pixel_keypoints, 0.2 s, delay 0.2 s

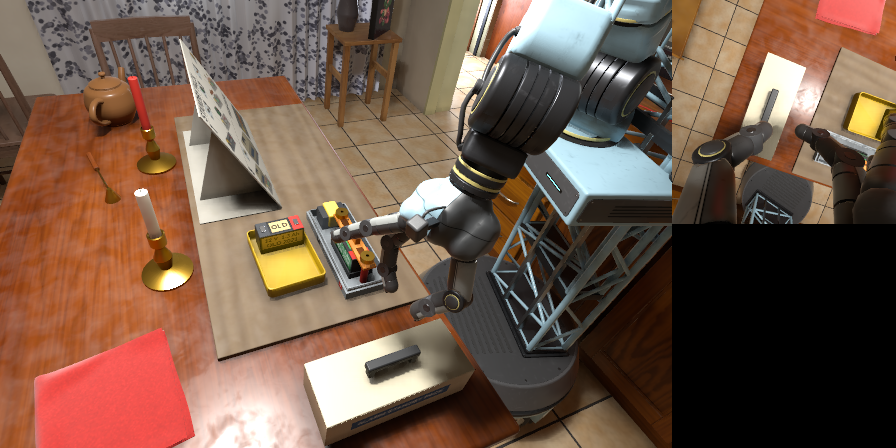R 100 96 552, -33 79 52, -63 -59 50, 29, tips 0 -28 176, 30 125 157, 0 25 178, -30 125 157. Camera 648, 7 -73 -68

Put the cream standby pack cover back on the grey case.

R627543468588659466565612480t500500500i500499500m500500501r500500500
